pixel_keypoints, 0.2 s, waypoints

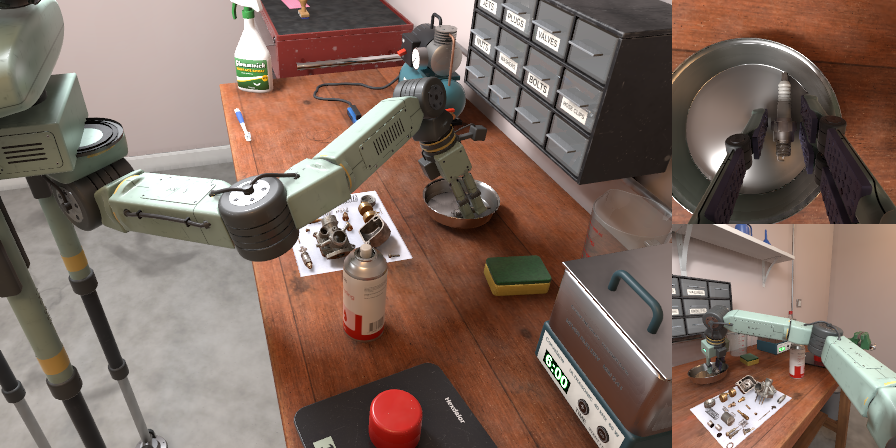R 255 -38 1070, 46 71 53, 26 46 -85, 30. Camera 645, -1 -81 -59

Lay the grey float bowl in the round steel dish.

R600366474
